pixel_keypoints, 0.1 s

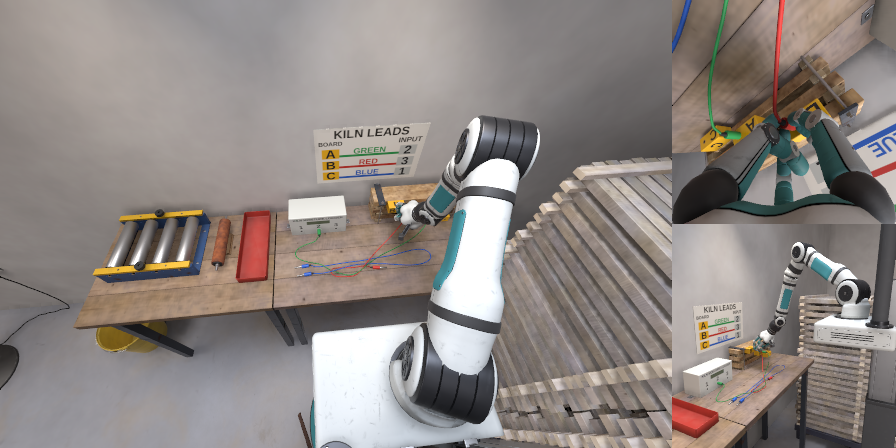R 271 -31 1073, -13 3 99, -3 -100 2, 34, tips 0 28 100, 11 6 146, 13 19 147, -14 18 146, -9 -7 148. Base. Camera 975, 0 -59 -81

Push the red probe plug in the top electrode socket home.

R578484499566495499565479499t500499499i507498501m500499500r501500501l493498501 B500500500
